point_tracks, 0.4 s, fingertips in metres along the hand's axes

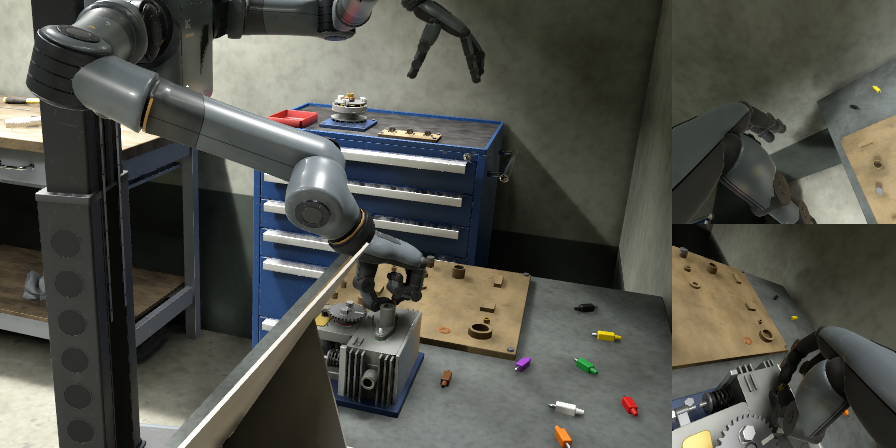R 81 118 1027, 8 93 37, 93 -20 31, 0, tips 17 35 107, 25 56 109, 6 45 64, -14 42 57. L 204 -283 1373, -4 95 32, -99 -7 7, 96, tips 17 13 122, 29 -106 123, 6 -107 125, -18 -107 121. Base. Camera 522, 4 -95 -32
0: (388.5, 228.0, 0.983)
1: (386.3, 308.4, 1.024)
2: (399.2, 305.1, 1.031)
3 thumb: (0.017, 0.035, 0.107)
4 index: (0.025, 0.056, 0.109)
5 middle: (0.006, 0.045, 0.064)
6 ring: (-0.014, 0.042, 0.057)
10: (449.6, 6.2, 1.335)
11: (412.6, 70.9, 1.377)
12: (474.6, 74.4, 1.369)
13 thumb: (0.017, 0.013, 0.122)
14 index: (0.029, -0.106, 0.123)
15 middle: (0.006, -0.107, 0.125)
16 ring: (-0.018, -0.107, 0.121)
base: (0.000, 0.000, 0.000)

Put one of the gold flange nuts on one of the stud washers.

0: (389.8, 230.5, 0.983)
1: (387.5, 310.7, 1.025)
2: (400.4, 307.4, 1.031)
3 thumb: (0.018, 0.041, 0.105)
4 index: (0.025, 0.051, 0.106)
6 ring: (-0.013, 0.042, 0.057)
10: (449.6, 6.2, 1.335)
11: (412.7, 71.0, 1.377)
12: (474.7, 74.4, 1.369)
